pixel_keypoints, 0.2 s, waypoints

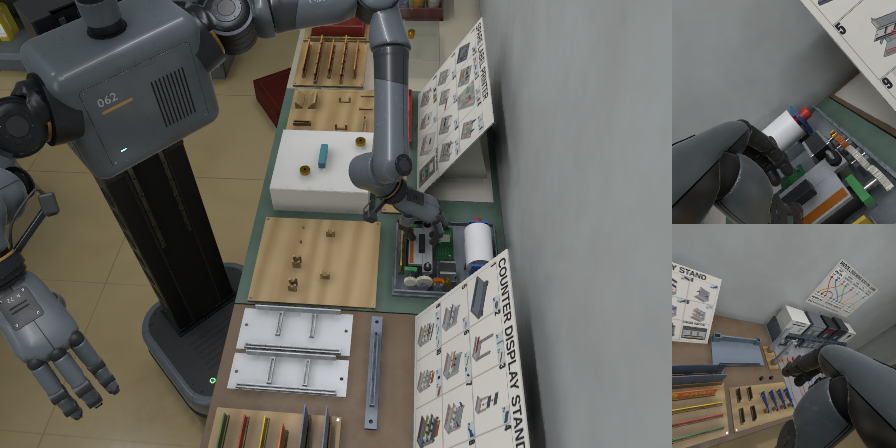R -317 166 723, 5 63 77, 65 57 -50, 96, tips 17 -13 122, 29 106 123, 6 107 125, -18 107 121. L 194 28 1307, 12 62 77, -98 -3 17, 28, tips 17 -25 123, 26 -69 125, 6 -69 124, -13 -40 64. Base. Camera 1125, -5 -63 -77

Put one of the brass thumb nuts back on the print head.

R203622500 L585445479572501480598499482t500500500i500500500m500500500r500500503
